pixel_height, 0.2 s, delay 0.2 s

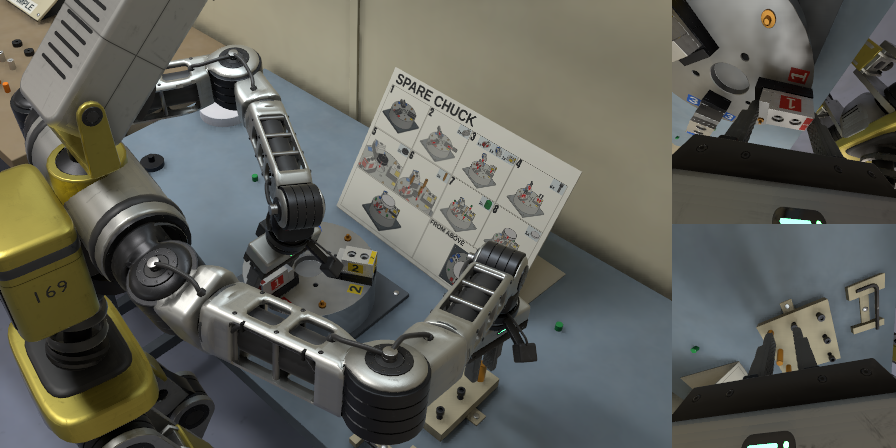R 207 929 694, 1 100 0, -82 1 -57, 26. L -113 909 871, -27 92 27, -72 0 -70, 65. Base. Camera 1032, 0 68 74, 100 1 0

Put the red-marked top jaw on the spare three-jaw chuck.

R480366103 L270272122504500504490 B500500500
